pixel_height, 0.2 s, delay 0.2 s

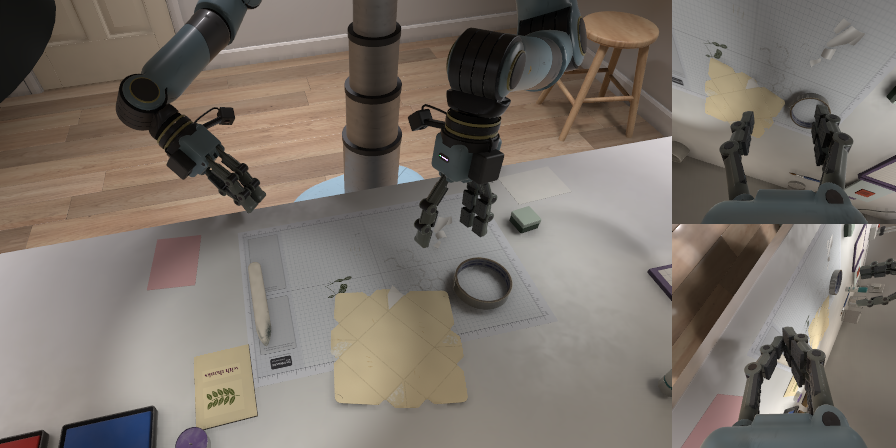R -154 523 545, 70 61 -37, 54 -79 -27, 0. L 138 484 433, -8 97 -22, 88 17 45, 74. Camera 580, -3 73 68, 100 4 0

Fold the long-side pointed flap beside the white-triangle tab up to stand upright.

R266200042494500486501 L431278062520474496500
